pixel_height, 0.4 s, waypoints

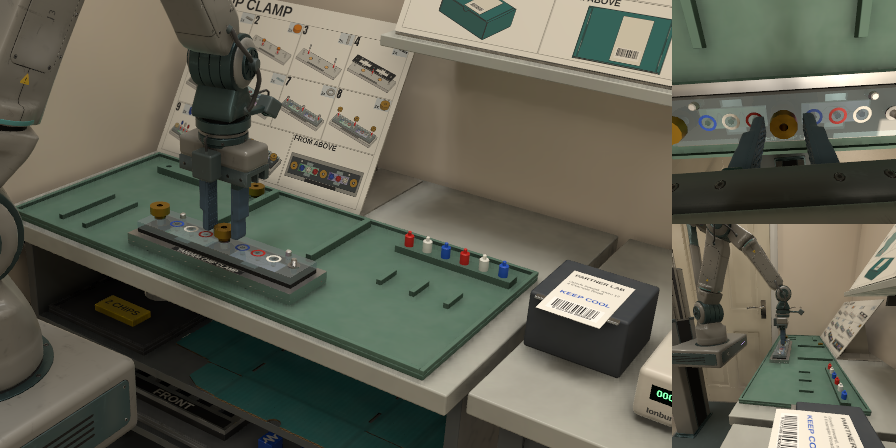R -125 554 1197, 0 100 1, 84 0 -55, 37. Camera 620, 2 42 91, 100 -4 0

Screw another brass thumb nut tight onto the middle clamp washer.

R223223066499392499500
